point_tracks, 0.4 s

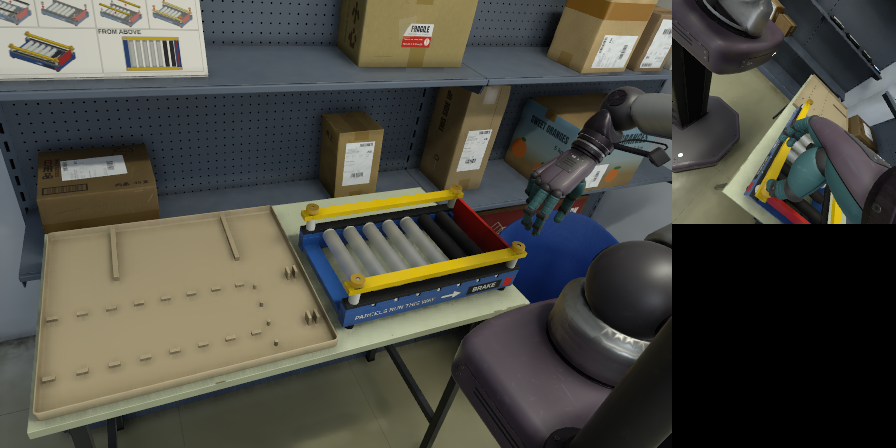R 400 -5 907, -11 79 60, -85 24 -47, 60, tips 15 9 124, 24 84 126, 6 84 126, -10 40 66, -21 39 60. Base. Camera 710, 13 -80 -59
0: (570.9, 166.0, 0.835)
1: (558.7, 215.7, 0.926)
2: (531.5, 225.6, 0.889)
3: (0.015, 0.009, 0.124)
4: (0.024, 0.084, 0.126)
5: (0.006, 0.084, 0.126)
6: (-0.010, 0.040, 0.066)
7: (-0.021, 0.039, 0.060)
base: (0.000, 0.000, 0.000)

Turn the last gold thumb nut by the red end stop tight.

done
